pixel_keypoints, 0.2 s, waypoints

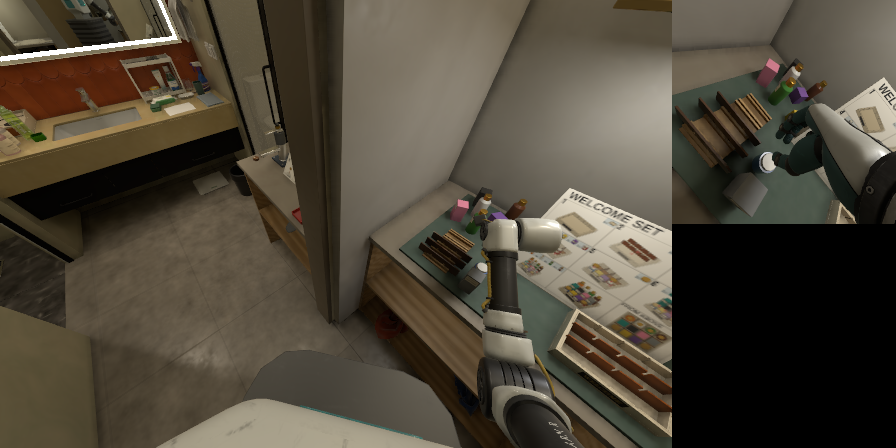R 470 77 694, 1 65 76, 50 -66 56, 20, tips 15 29 124, 24 64 125, 7 64 125, -10 40 66, -22 39 60. Base. Camera 717, 0 -66 -75

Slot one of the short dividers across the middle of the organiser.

R657496548636541538639526542t500499500i500500500m500500500r500500500l500500500 B500500501
